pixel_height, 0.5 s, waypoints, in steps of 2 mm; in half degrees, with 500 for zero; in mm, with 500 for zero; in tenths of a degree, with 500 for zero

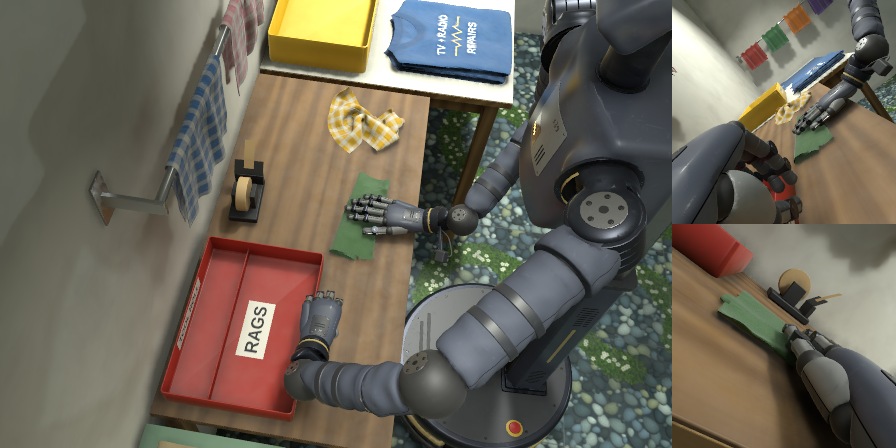R 149 1364 856, -47 88 12, -85 -48 22, 30, tips 56 104 74, 27 144 97, 4 153 102, -18 145 96, -40 123 85. L 34 1229 573, 11 87 49, -17 50 -85, 10, tips 15 -35 125, 21 -60 125, 4 -60 125, -13 -60 122, -28 -62 109. Base. Camera 2099, 3 84 54, 100 -3 0

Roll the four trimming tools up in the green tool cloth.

R371232368500499499499i500500500m500500500r500499501 L332314435500500500501t500500500i500501499m500500500r500500500l500499500
